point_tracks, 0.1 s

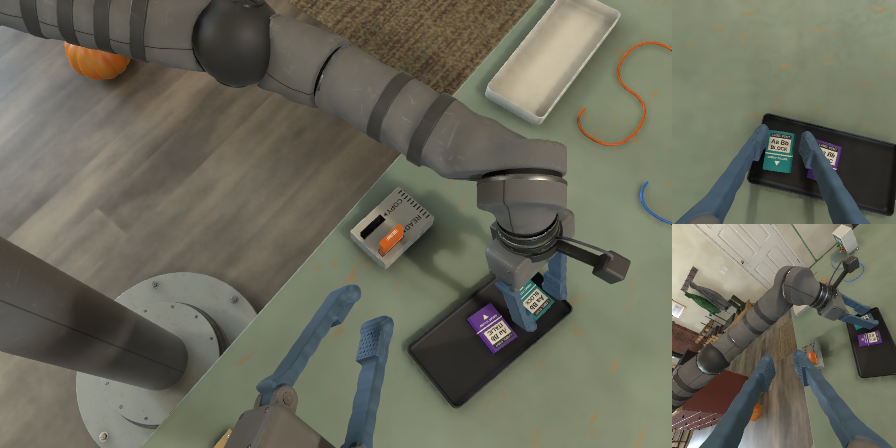R 19 82 478, 33 -64 70, 68 67 30, 27. L 266 103 726, 34 59 73, -74 65 -19, 44. Camera 759, -7 -37 -93
0: (306.8, 445.1, 0.394)
1: (339.2, 300.6, 0.471)
2: (375.0, 334.2, 0.485)
10: (530.7, 250.6, 0.638)
11: (521.5, 318.2, 0.720)
12: (554.3, 285.1, 0.732)

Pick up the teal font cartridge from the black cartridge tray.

10: (528.2, 252.5, 0.641)
11: (518.9, 319.7, 0.723)
12: (552.0, 287.1, 0.734)
